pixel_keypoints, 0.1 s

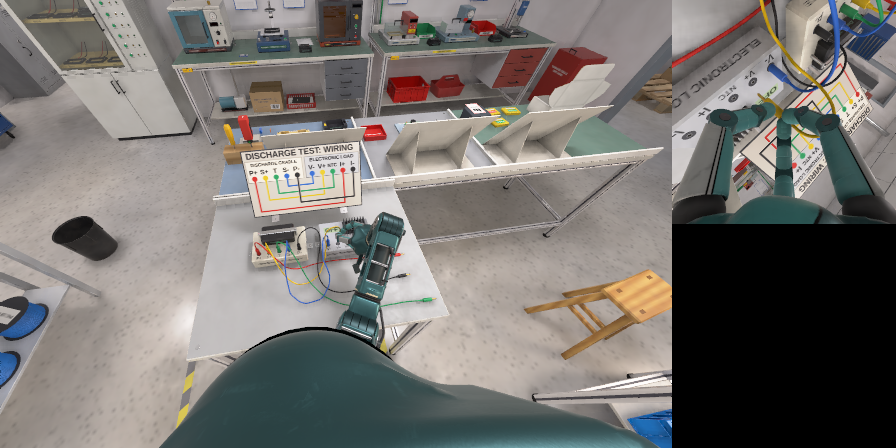R 19 35 812, -62 -12 78, -43 -78 -46, 6, tips 0 -21 152, 5 3 150, -6 4 150. Base. Camera 791, 0 -61 -79

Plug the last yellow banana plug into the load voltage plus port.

R528522515504517509502512516t500500500i491494494m508495495 B500500500
